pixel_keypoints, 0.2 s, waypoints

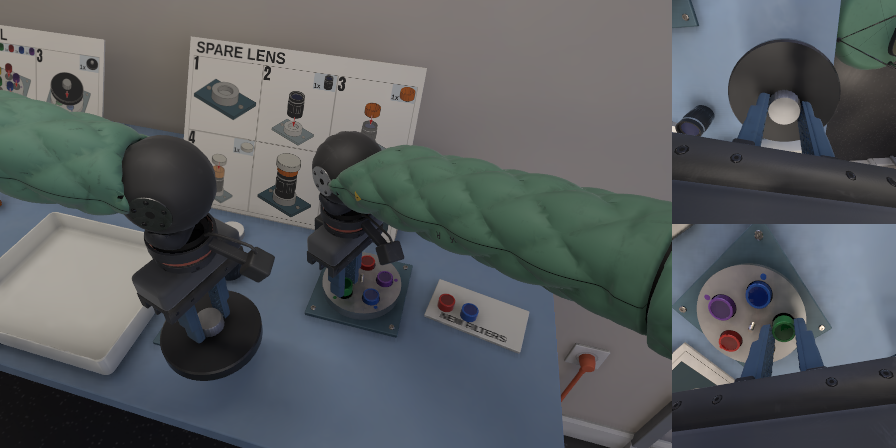R 13 86 688, -1 73 68, -64 52 -57, 23. L -156 116 558, -1 73 69, -54 57 -61, 32. Camera 585, 1 -73 -69

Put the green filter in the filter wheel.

R510503508511582498503595517 L351538500359659504384622495
